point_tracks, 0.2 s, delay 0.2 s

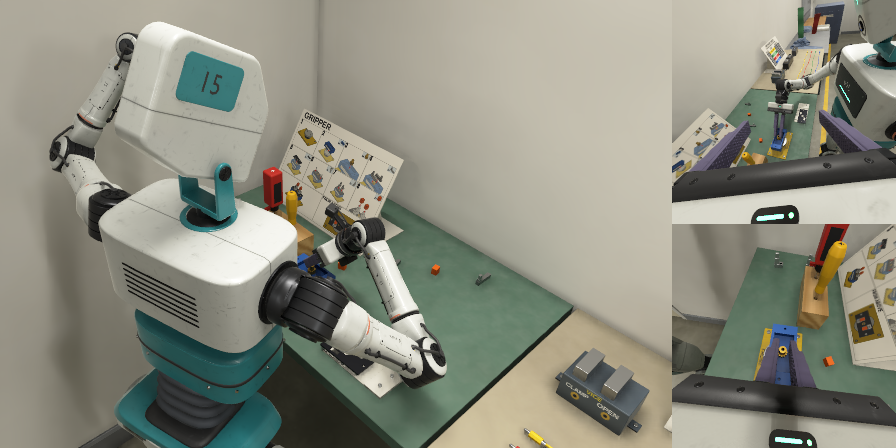R -59 92 1512, -50 28 82, 72 -38 58, 18. L -259 -227 1329, 76 66 0, -44 51 -74, 128. Base. Camera 1068, 4 -81 -59
0: (335.6, 247.3, 1.414)
1: (306.4, 262.2, 1.501)
2: (317.5, 256.0, 1.523)
10: (179.3, 87.0, 1.329)
11: (199.6, 135.0, 1.274)
12: (238.0, 110.0, 1.384)
base: (0.000, 0.000, 0.000)

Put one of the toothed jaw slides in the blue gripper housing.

0: (364.1, 239.0, 1.430)
1: (333.3, 256.5, 1.514)
2: (343.3, 250.0, 1.537)
10: (179.3, 87.0, 1.329)
11: (199.6, 135.0, 1.274)
12: (238.1, 110.0, 1.384)
